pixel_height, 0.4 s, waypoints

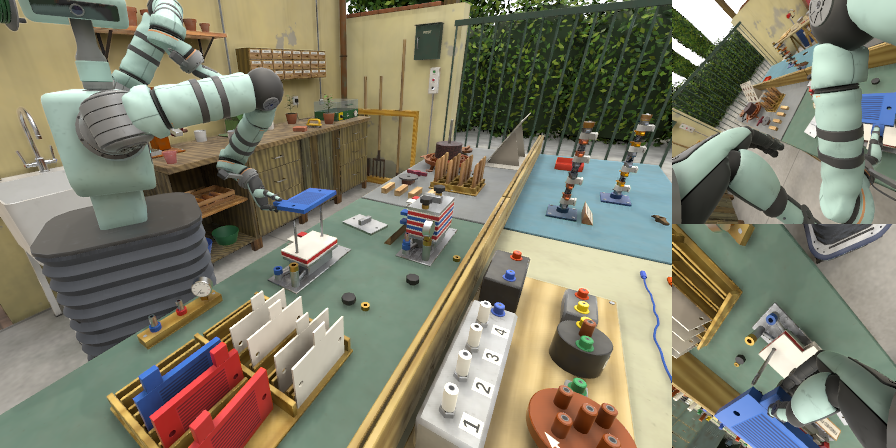R -172 330 825, 83 -3 -56, 9 99 8, 6, tips 11 31 105, 17 49 107, 3 50 108. L -321 85 926, -2 100 1, -86 -1 -52, 81, tips 13 10 103, 18 -89 104, 3 -90 105. Base. Camera 537, -1 44 90, 100 3 0

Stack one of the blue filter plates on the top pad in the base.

R279224138502501511494t503525489i500485495m501489496 L221108452 B500500500
